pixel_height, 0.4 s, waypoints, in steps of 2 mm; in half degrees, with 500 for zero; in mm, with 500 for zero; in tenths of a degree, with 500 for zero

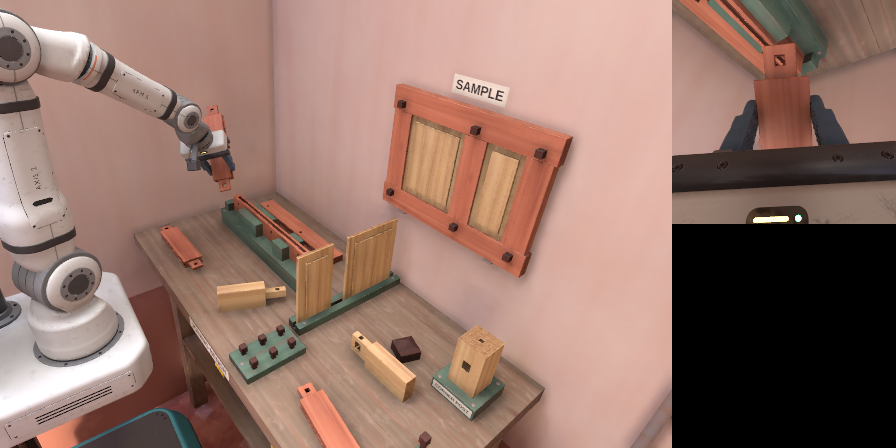R -282 491 1061, 20 82 54, -96 26 -3, 50. Base. Camera 1503, 3 52 85, 100 -5 0

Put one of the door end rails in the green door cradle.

R227152519543533500490
